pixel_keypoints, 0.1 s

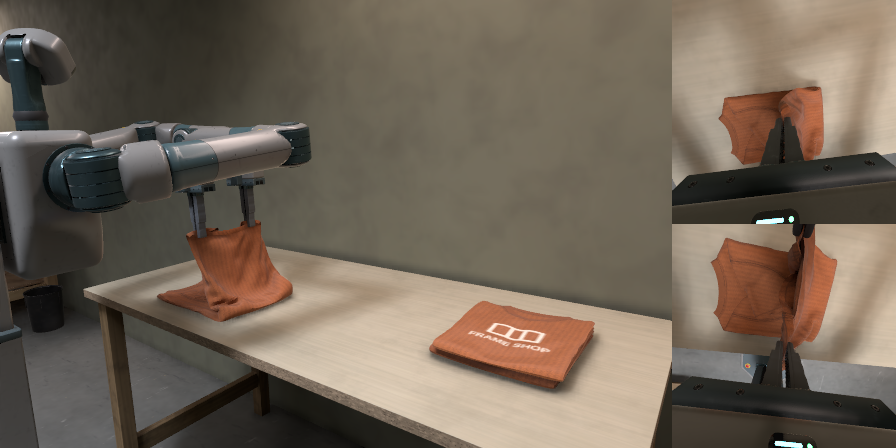R -386 26 1371, 8 99 15, 77 4 -64, 6. L -270 -4 1509, 7 98 16, 77 5 -64, 3. Base. Camera 503, -3 -98 -19

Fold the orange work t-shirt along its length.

R353470524355531525362532521 L402459522408514523405514518 B500500500
